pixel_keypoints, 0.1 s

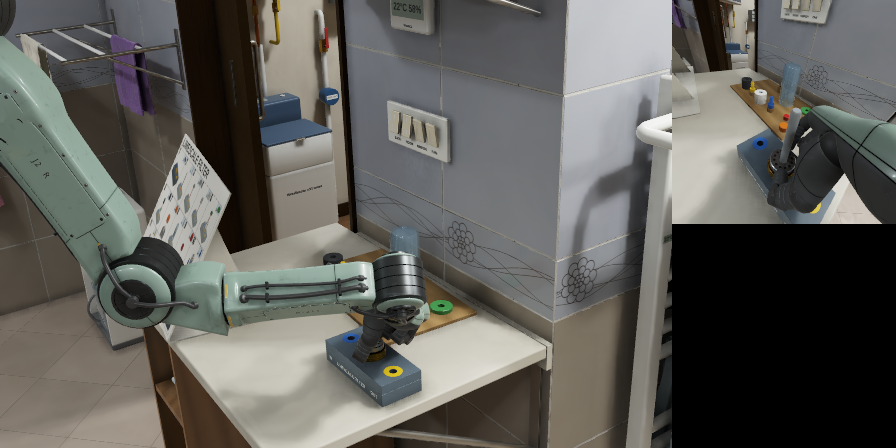R 59 199 1300, -31 76 57, 50 -38 78, 20, tips 22 29 129, 23 82 129, 8 54 76, -13 52 68. Base. Camera 753, -7 -92 -39

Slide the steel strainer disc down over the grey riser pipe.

R560604502531689506538677497t501507498i501495499m500500500r500500500 B500500500
